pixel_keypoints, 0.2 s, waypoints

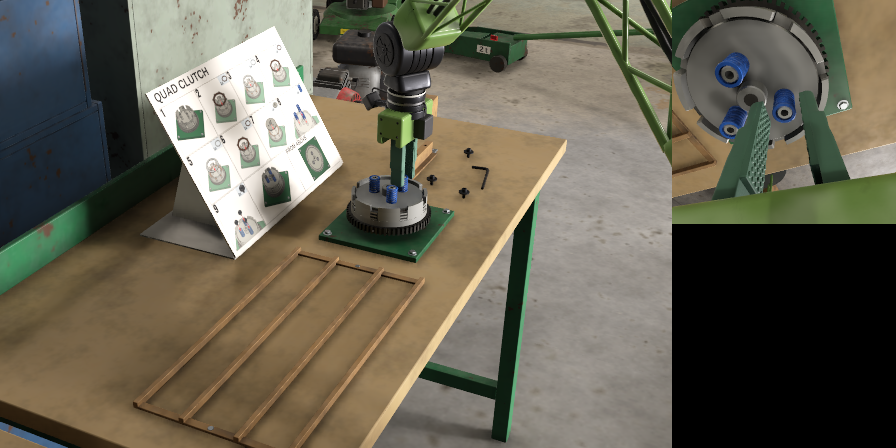R 115 -73 1584, -1 88 47, 53 -40 75, 28. Base. Camera 765, 1 -88 -47

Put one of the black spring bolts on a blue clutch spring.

R568322494558428492572412496 B500500500
